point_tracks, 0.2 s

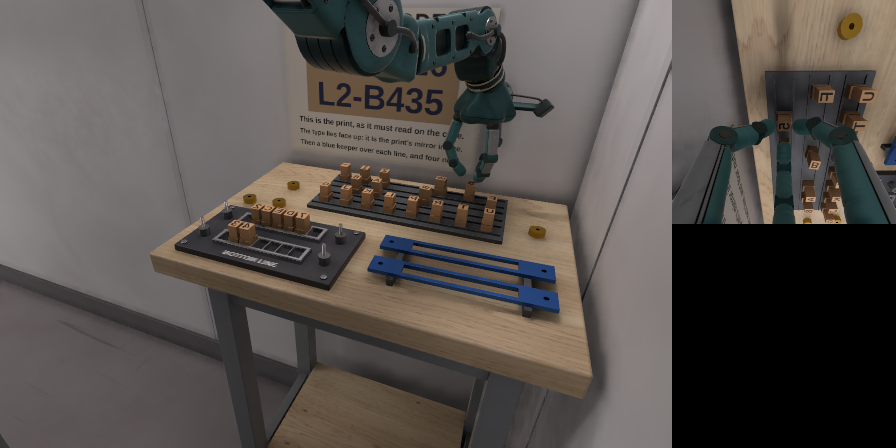R 254 -100 740, 1 87 50, -80 30 -51, 25, tips 0 -21 153, 18 10 153, -18 10 153. Base. Camera 354, -1 -87 -50
0: (484.3, 102.3, 0.680)
1: (480.3, 165.8, 0.752)
2: (465.1, 171.5, 0.729)
3: (0.000, -0.021, 0.153)
4: (0.018, 0.010, 0.153)
5: (-0.018, 0.010, 0.153)
base: (0.000, 0.000, 0.000)

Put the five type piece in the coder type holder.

0: (483.9, 104.1, 0.682)
1: (480.0, 167.3, 0.753)
2: (464.9, 173.0, 0.730)
5: (-0.018, 0.011, 0.153)
